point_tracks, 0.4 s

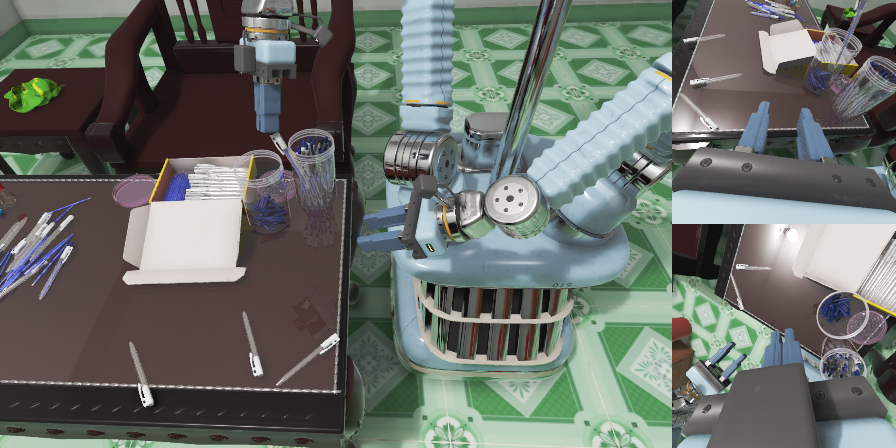R -108 -159 690, -6 91 42, -55 -38 74, 4. L 56 14 697, -82 16 55, 25 -76 60, 36. Camera 672, -4 -68 -73
0: (265.9, 40.5, 0.639)
1: (270.2, 124.0, 0.681)
2: (263.5, 120.8, 0.699)
10: (441.5, 219.4, 0.631)
11: (373.3, 218.4, 0.713)
12: (366.1, 245.3, 0.680)

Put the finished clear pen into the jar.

0: (310.1, -6.1, 0.665)
1: (297.1, 75.4, 0.708)
2: (289.7, 72.1, 0.721)
10: (452.2, 214.3, 0.626)
11: (382.4, 213.8, 0.709)
12: (375.5, 240.6, 0.675)
